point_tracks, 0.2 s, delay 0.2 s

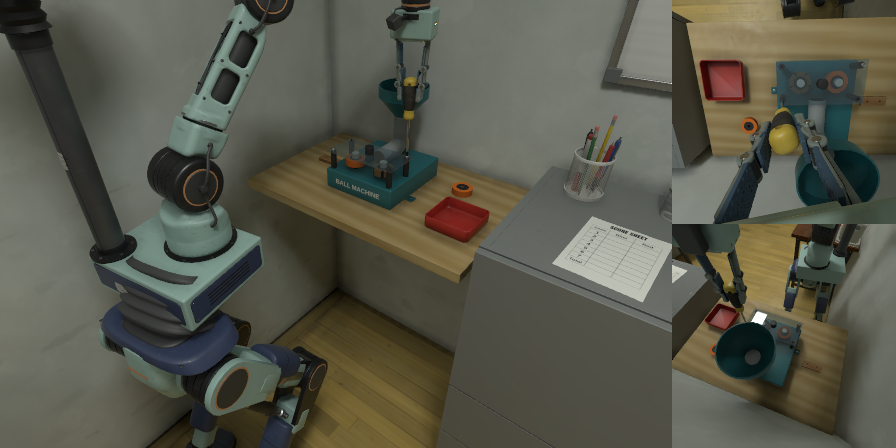R 180 -322 1053, 3 83 56, -90 -22 38, 32. Base. Camera 1425, -2 -82 -57
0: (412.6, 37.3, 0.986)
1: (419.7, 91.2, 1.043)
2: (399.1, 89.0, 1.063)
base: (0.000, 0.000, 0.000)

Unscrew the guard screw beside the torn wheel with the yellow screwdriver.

0: (411.8, 39.5, 0.986)
1: (415.3, 90.6, 1.062)
2: (400.8, 93.6, 1.045)
